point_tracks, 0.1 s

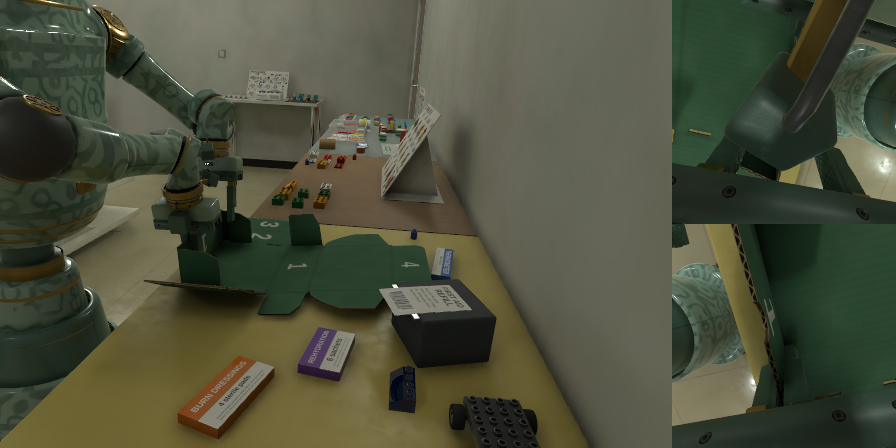R -270 67 880, 1 89 45, 99 4 -10, 3. L -254 -19 958, -3 98 17, -100 -4 9, 60. Base. Camera 1176, 5 -94 -33
0: (184.2, 200.9, 0.826)
1: (188.4, 257.8, 0.881)
2: (199.9, 258.3, 0.879)
10: (212.0, 155.7, 0.937)
11: (194.7, 213.0, 0.962)
12: (232.0, 214.5, 0.955)
base: (0.000, 0.000, 0.000)

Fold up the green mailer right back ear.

0: (184.6, 203.1, 0.827)
1: (189.2, 259.9, 0.882)
2: (199.2, 260.5, 0.880)
10: (212.5, 172.7, 0.949)
11: (195.1, 228.8, 0.973)
12: (232.0, 230.6, 0.966)
